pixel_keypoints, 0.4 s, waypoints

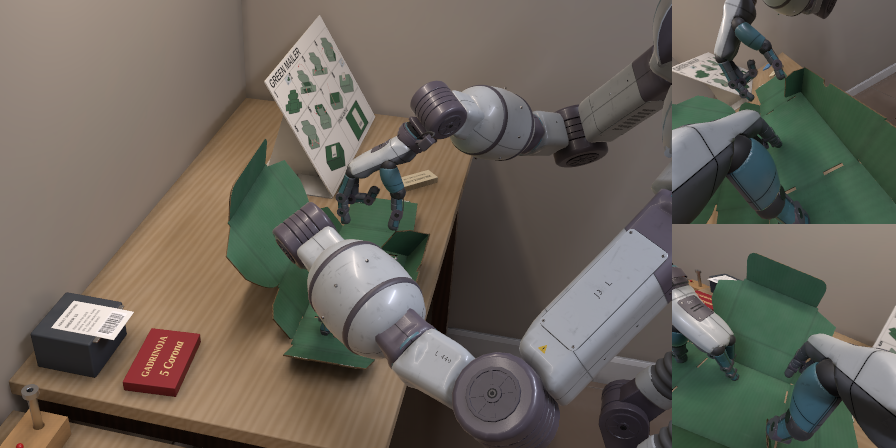R 65 -11 1724, -3 93 36, -96 -13 25, 49, tips 21 11 153, 22 105 155, 8 55 93. L -9 144 1631, -1 84 55, -18 54 -82, 76, tips 25 9 152, 23 -120 156, 8 -54 93. Base. Camera 1028, 1 -84 -54

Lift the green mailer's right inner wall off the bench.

R555362541564454533529444532t501500500i500500500m500500499 L495551509489655507500605510t494495501i501480493m500500500
